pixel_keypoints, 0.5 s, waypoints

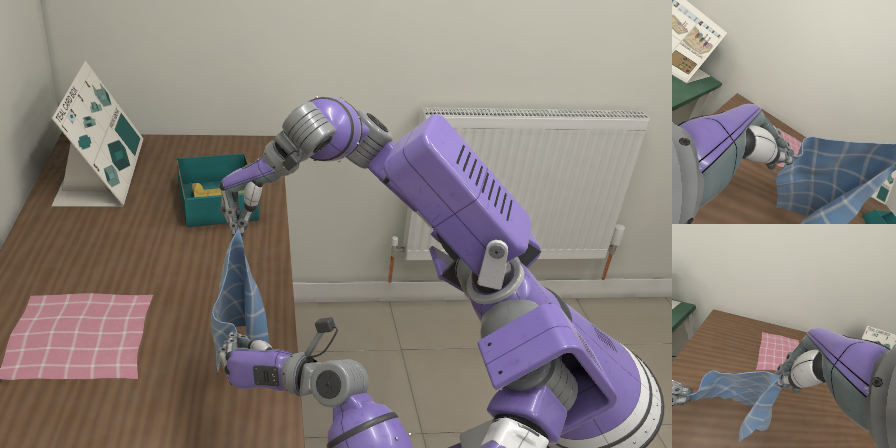R -171 8 1262, -11 93 35, -97 -18 18, 0, tips 14 47 124, 23 50 126, 6 52 128, -13 47 122. L -167 195 1194, -39 -23 89, 92 -17 36, 0, tips 16 -43 125, 22 -51 126, 8 -50 126, -13 -47 122. Base. Camera 1051, 6 -84 -54

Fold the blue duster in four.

R408409500409507500398504500t506532483i496479489m500485491 L421716500t504464483i497521490m497512493r500499500 B500500500
